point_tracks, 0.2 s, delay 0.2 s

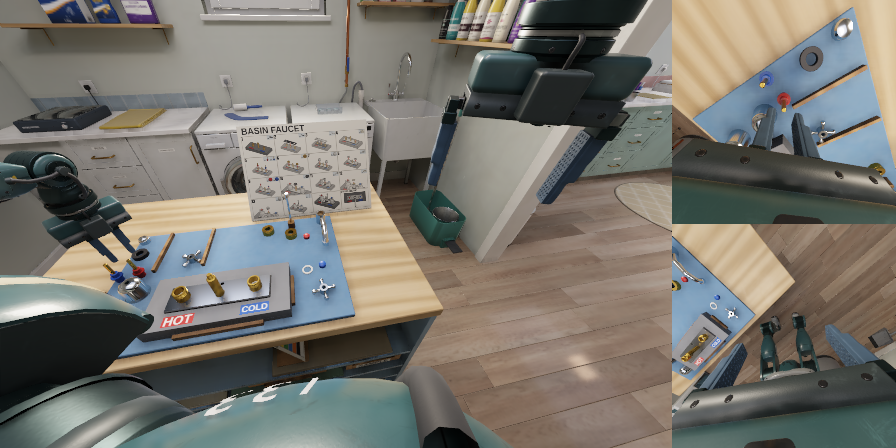R 180 -50 264, 0 75 66, 94 22 -25, 110. L -499 65 519, 0 75 66, 57 -54 62, 24. Base. Camera 493, 0 -76 -66
0: (552.7, 53.6, 0.186)
1: (430.0, 172.0, 0.280)
2: (553.1, 190.7, 0.248)
10: (80.7, 210.0, 0.440)
11: (130.2, 245.3, 0.532)
12: (108.2, 257.1, 0.505)
base: (0.000, 0.000, 0.000)

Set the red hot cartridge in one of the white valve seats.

0: (552.4, 54.1, 0.186)
1: (429.8, 172.3, 0.281)
2: (552.9, 191.0, 0.248)
10: (81.8, 211.3, 0.442)
11: (130.8, 246.2, 0.535)
12: (108.8, 257.9, 0.508)
